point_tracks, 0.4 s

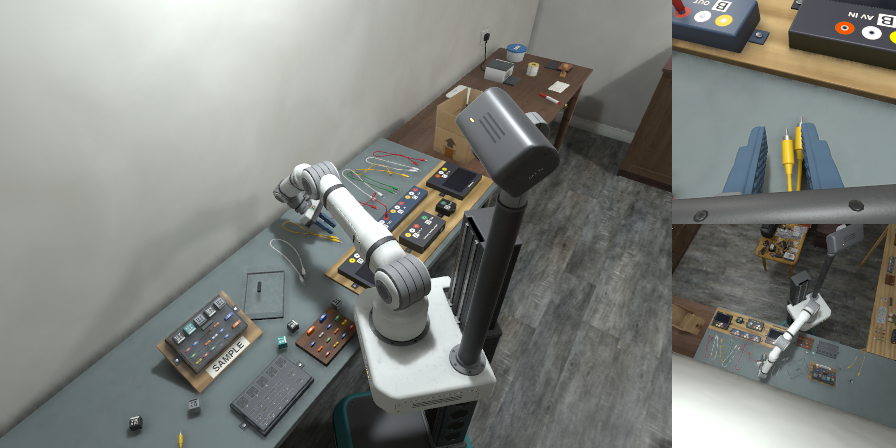R -17 14 1784, 76 60 26, -27 65 -71, 26. Base. Camera 1279, -4 -73 -68
0: (305.8, 207.5, 1.754)
1: (332.2, 222.6, 1.801)
2: (328.7, 230.7, 1.768)
base: (0.000, 0.000, 0.000)

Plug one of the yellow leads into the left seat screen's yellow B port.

0: (306.1, 211.7, 1.763)
1: (332.1, 227.2, 1.808)
2: (329.1, 234.3, 1.780)
